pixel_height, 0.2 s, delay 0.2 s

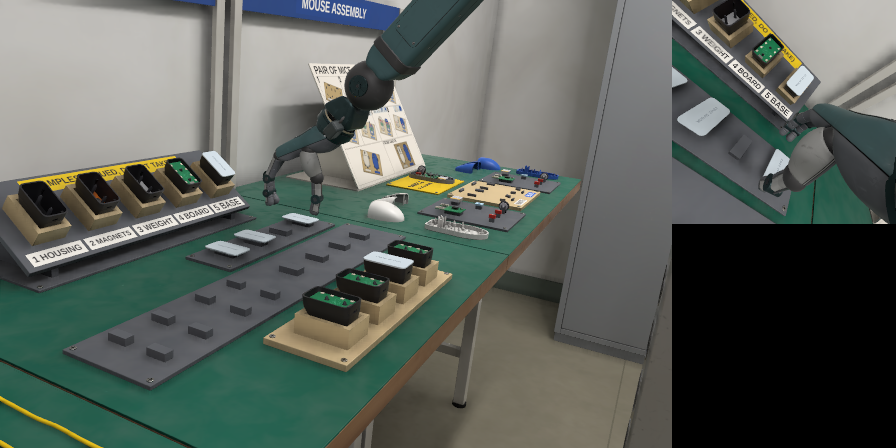R -52 262 1030, -1 100 1, -87 -1 50, 69, tips 15 5 124, 23 89 126, 7 89 125. Base. Camera 310, 2 28 96, 100 -8 0

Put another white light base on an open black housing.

R292201048500500500499t500501500i500500500m500500500 B472500500
